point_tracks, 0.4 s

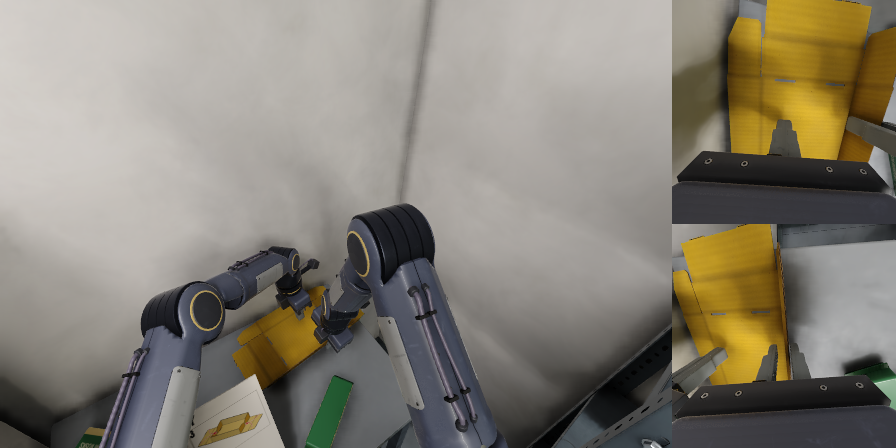R -25 317 831, -16 65 75, 62 65 -44, 18. L -106 266 895, 12 79 61, 62 41 -66, 0. Base. Camera 794, 0 -78 -62
0: (332.3, 321.5, 0.742)
1: (321.6, 333.8, 0.840)
2: (330.0, 345.1, 0.823)
10: (290.1, 286.8, 0.822)
11: (300.7, 315.9, 0.889)
12: (297.0, 311.7, 0.902)
base: (0.000, 0.000, 0.000)

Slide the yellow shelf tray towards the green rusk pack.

0: (332.5, 321.8, 0.741)
1: (323.7, 336.6, 0.835)
2: (328.2, 342.7, 0.827)
10: (290.1, 286.9, 0.823)
11: (300.7, 315.9, 0.889)
12: (297.0, 311.8, 0.902)
